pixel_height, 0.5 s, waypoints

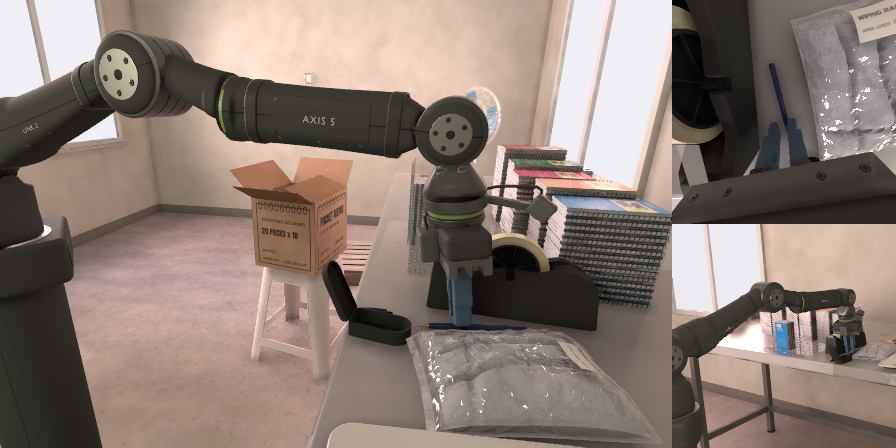R 157 250 425, 14 99 0, -4 0 -100, 13. Camera 275, 0 30 95, 100 0 0

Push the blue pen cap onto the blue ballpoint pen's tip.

R459319014500503500500
